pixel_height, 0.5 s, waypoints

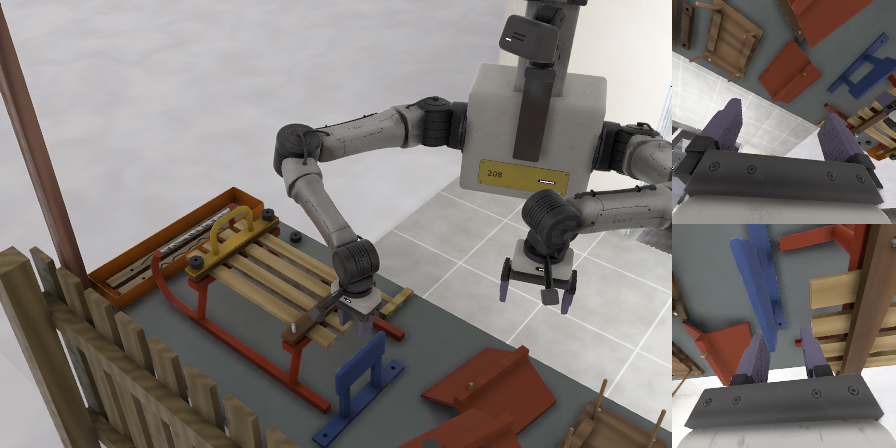R 22 1076 1037, 0 100 0, -77 0 64, 40. L 333 862 888, 0 100 0, -95 0 31, 94. Base. Camera 1298, -1 62 79, 100 2 0

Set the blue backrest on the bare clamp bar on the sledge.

R369342214500501500500 L534295436 B500500500
